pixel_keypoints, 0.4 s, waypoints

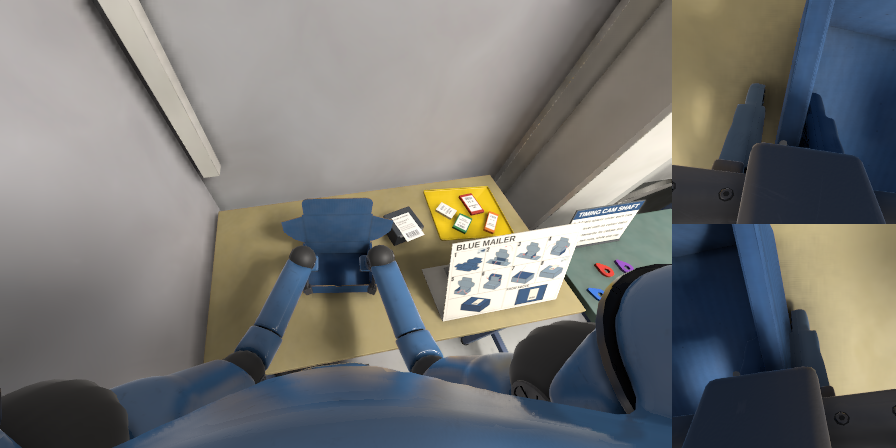R 127 158 954, 0 27 96, 100 -1 1, 13. L -117 159 955, -10 27 96, 100 1 10, 30. Base. Head -6 56. Camera 1759, 0 -56 -83

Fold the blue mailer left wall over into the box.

R538555503527561502539561502 L467556504474561504461562504 B500500500 E501500
